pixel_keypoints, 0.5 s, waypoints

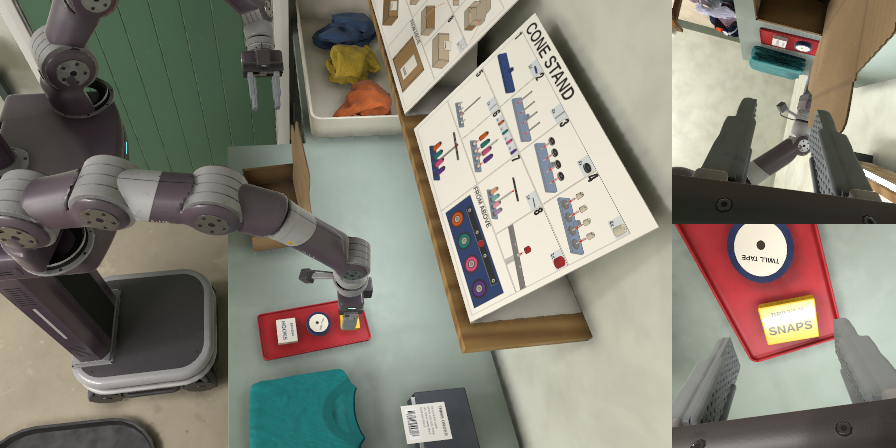R 25 184 1072, -2 54 84, -6 -84 54, 74. L -167 -287 1161, 11 99 -5, 97 -10 21, 43. Base. Camera 1075, 7 -55 -83

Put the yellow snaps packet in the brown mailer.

R514605554513665551510612546 L425247500443319500417321500 B500500500
